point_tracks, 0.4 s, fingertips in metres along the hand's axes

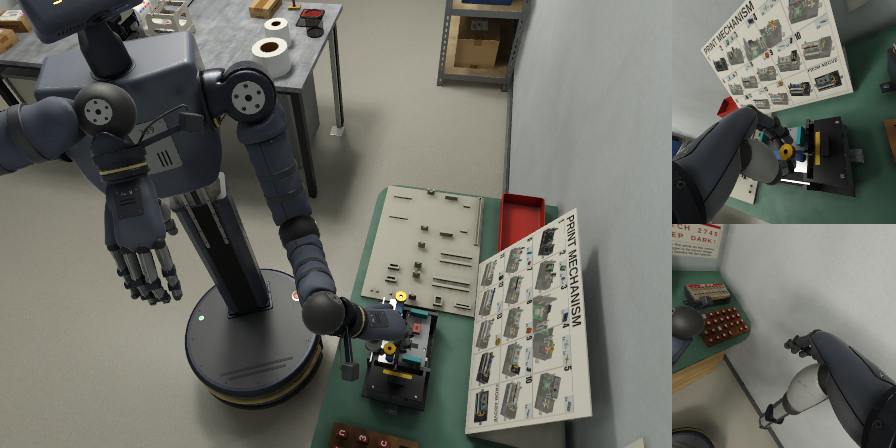R -242 53 674, 8 61 79, 22 76 -61, 96, tips 15 -12 123, 21 106 124, 4 106 125, -13 107 122, -28 104 102. L 108 252 922, 13 60 79, -96 26 -4, 19, tips 14 -30 124, 24 -63 125, 6 -65 125, -10 -43 56, -22 -42 50. Base. Camera 1020, -8 -61 -79
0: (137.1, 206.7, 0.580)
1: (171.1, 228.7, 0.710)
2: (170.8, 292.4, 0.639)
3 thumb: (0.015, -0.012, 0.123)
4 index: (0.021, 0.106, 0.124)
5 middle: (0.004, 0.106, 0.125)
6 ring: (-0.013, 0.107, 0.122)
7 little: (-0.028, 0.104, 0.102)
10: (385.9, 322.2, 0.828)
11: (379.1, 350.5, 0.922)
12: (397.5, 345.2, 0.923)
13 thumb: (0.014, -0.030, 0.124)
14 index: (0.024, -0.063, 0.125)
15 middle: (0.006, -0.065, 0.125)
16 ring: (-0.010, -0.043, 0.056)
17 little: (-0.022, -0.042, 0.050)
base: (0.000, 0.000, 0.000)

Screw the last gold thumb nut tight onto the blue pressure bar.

0: (137.3, 206.4, 0.580)
1: (171.3, 228.5, 0.710)
2: (171.0, 292.2, 0.639)
10: (387.1, 323.2, 0.833)
11: (383.2, 350.4, 0.926)
12: (394.4, 347.2, 0.928)
13 thumb: (0.014, -0.041, 0.121)
14 index: (0.023, -0.057, 0.123)
15 middle: (0.006, -0.058, 0.122)
17 little: (-0.021, -0.041, 0.051)
